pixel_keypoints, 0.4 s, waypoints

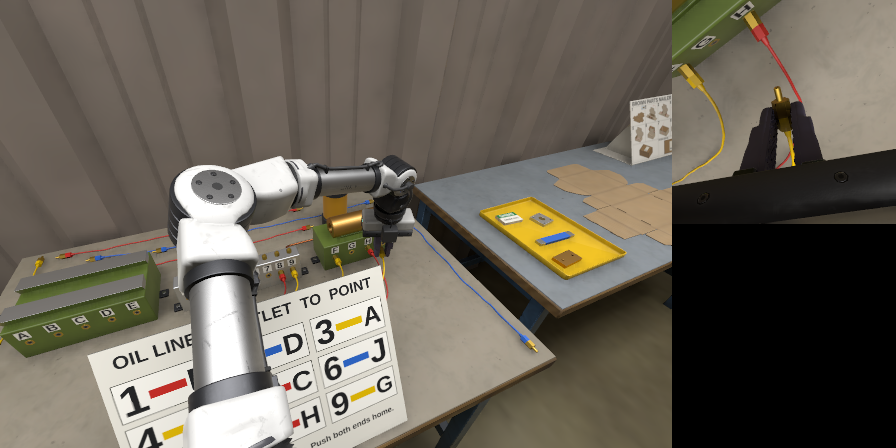R 114 66 753, -1 72 69, 100 -2 4, 15. Base. Camera 631, 0 -79 -61

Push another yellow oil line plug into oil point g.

R534483539525537531532533536
